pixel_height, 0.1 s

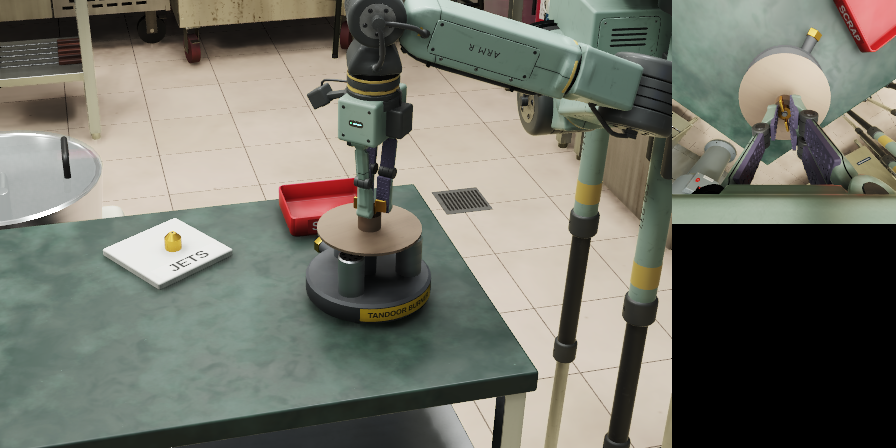R 46 665 1239, 0 100 0, 49 0 87, 14. Base. Camera 803, 0 49 87, 100 0 0

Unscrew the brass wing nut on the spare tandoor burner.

R368199137501445500486 B500500500
